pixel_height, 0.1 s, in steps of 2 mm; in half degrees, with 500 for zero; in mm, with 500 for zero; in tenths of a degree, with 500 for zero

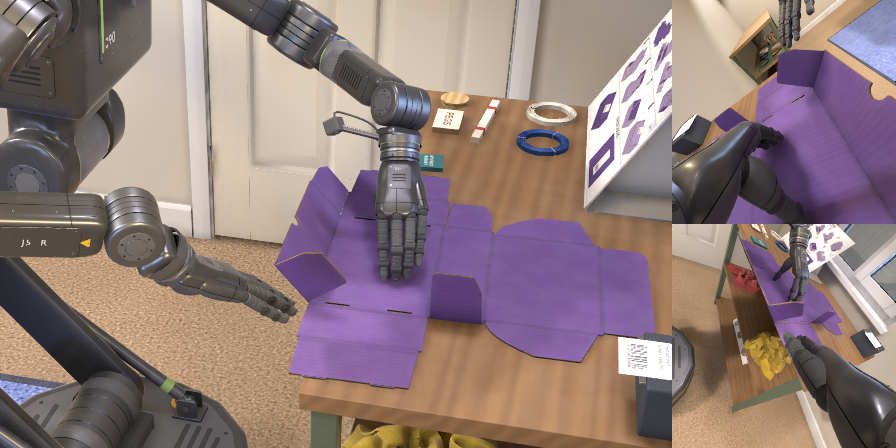R -139 846 1164, -1 100 -1, 85 1 53, 30, tips 55 104 75, 27 143 97, 4 153 102, -18 145 98, -39 121 88. L 98 887 1438, 1 100 -4, 2 4 100, 96, tips 15 13 123, 21 -106 124, 4 -106 125, -13 -107 122, -28 -104 102. Base. Camera 1662, 1 50 86, 100 -2 0

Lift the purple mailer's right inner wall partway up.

R194345399500520499501t500500500r500500499l500502497 L384259379501500501493t500483504i500500500m500514502 B500500500
